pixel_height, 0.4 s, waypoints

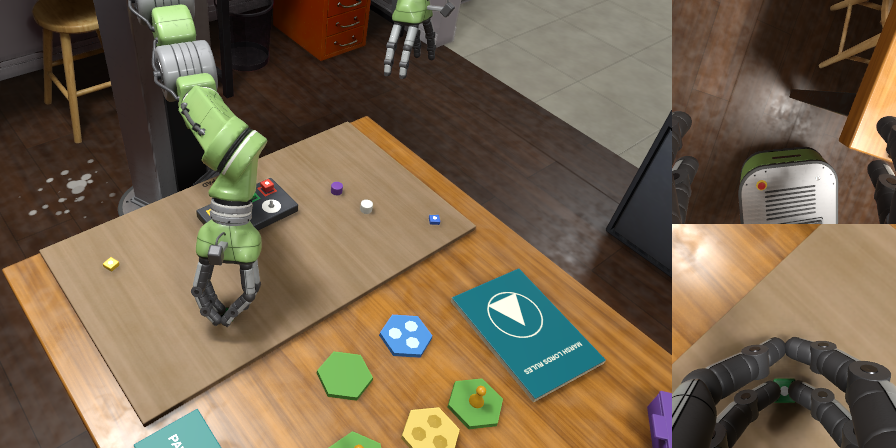R -112 788 572, -4 89 -46, -100 0 10, 0, tips 18 -6 147, 18 8 147, -18 11 148, -18 -11 148. L 221 733 1236, 8 97 -24, -54 -15 -83, 126, tips 18 74 147, 18 -74 147, -18 -74 147, -18 74 147. Camera 832, 5 71 70, 100 -7 0

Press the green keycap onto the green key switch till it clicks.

R224307048500500500501t500503497i500495497m500493496r500507496 L410061099500500500500
